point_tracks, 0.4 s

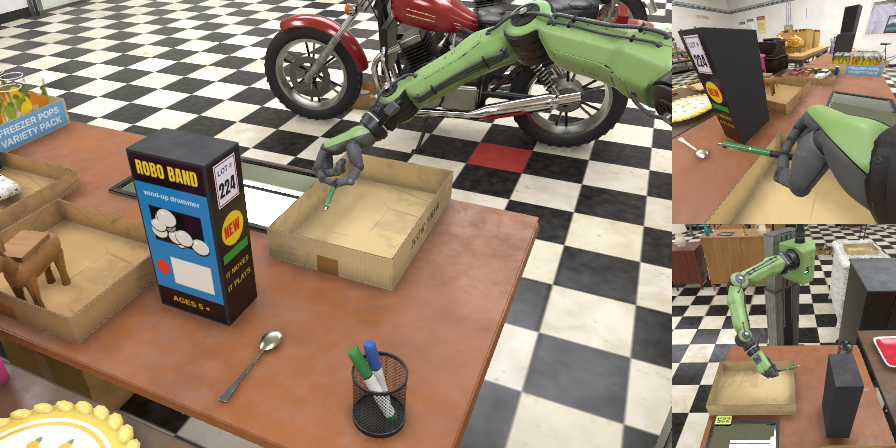R -5 -73 1206, -15 99 -4, -97 -14 18, 0, tips 18 35 106, 19 54 108, 7 44 67, -10 42 59. Camera 737, -2 -84 -54
0: (341.3, 129.1, 1.211)
1: (337.1, 187.6, 1.204)
2: (327.6, 186.3, 1.208)
3: (0.018, 0.035, 0.106)
4: (0.019, 0.054, 0.108)
5: (0.007, 0.044, 0.067)
6: (-0.010, 0.042, 0.059)

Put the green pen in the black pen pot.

0: (339.9, 142.9, 1.137)
1: (323.3, 203.5, 1.140)
2: (313.5, 199.9, 1.139)
3: (0.018, 0.037, 0.105)
4: (0.019, 0.052, 0.107)
6: (-0.010, 0.041, 0.059)
